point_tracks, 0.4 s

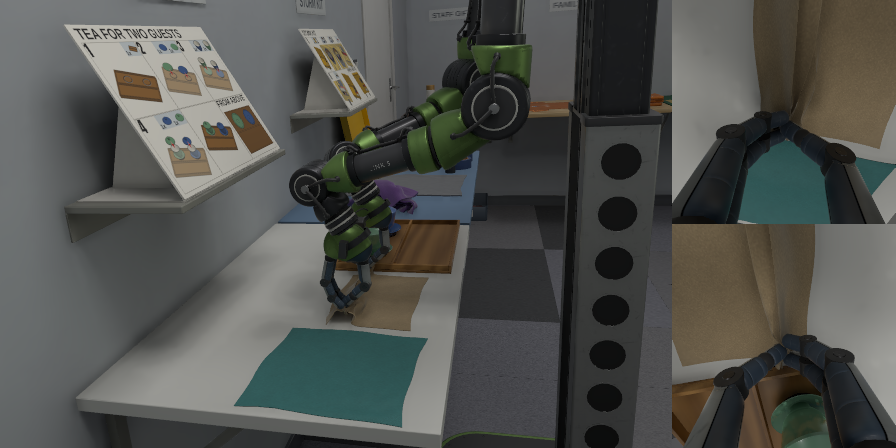R 69 84 1305, -6 94 33, -96 -14 23, 0, tips 0 -5 145, 12 7 146, -12 6 146. L 16 145 1121, -6 94 33, 96 14 -23, 0, tips 0 4 143, 12 -3 145, -12 -4 146. Base. Camera 511, -7 -95 -29
0: (370.2, 209.7, 1.265)
1: (370.2, 261.5, 1.303)
2: (361.4, 260.1, 1.307)
3: (0.000, -0.005, 0.145)
4: (0.012, 0.007, 0.146)
5: (-0.012, 0.006, 0.146)
10: (347.1, 240.3, 1.081)
11: (348.3, 299.6, 1.118)
12: (338.2, 297.8, 1.123)
13: (0.000, 0.004, 0.143)
14: (0.012, -0.003, 0.145)
15: (-0.012, -0.004, 0.146)
base: (0.000, 0.000, 0.000)

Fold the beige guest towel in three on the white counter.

0: (386.6, 206.6, 1.252)
1: (381.1, 258.4, 1.292)
2: (372.4, 256.2, 1.296)
3: (0.000, 0.023, 0.126)
4: (0.012, -0.015, 0.135)
5: (-0.012, -0.016, 0.134)
10: (366.5, 237.4, 1.067)
11: (360.6, 296.7, 1.107)
12: (350.4, 294.0, 1.111)
13: (0.000, -0.020, 0.127)
14: (0.012, 0.016, 0.134)
15: (-0.012, 0.017, 0.134)
